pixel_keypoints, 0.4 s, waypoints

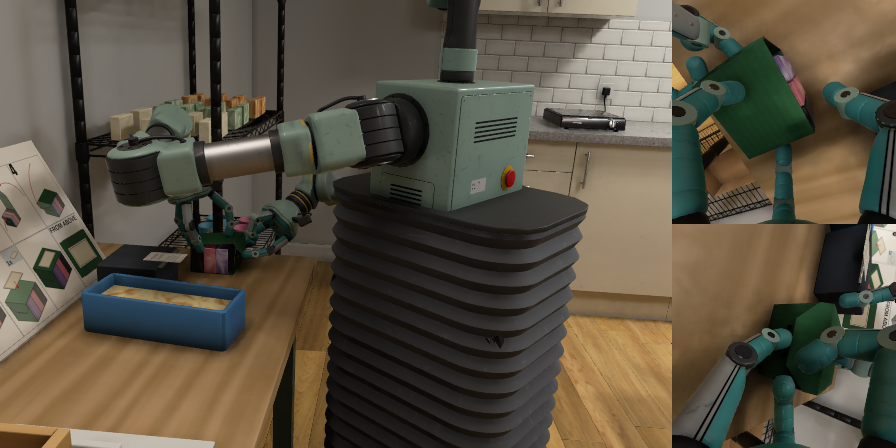R -191 61 1296, -65 64 -42, -71 -70 5, 10, tips 0 0 147, 16 10 108, -17 9 109. L -271 31 1267, 25 93 26, -9 29 -95, 76, tips 0 46 146, 40 -23 147, -39 -23 147. Base. Camera 1258, 4 -96 -29

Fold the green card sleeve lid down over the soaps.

R450486500418548500406531500t500503498i500500500m500500500 L353440501363533503377513498t500500500i500501500m501501501 B500500500
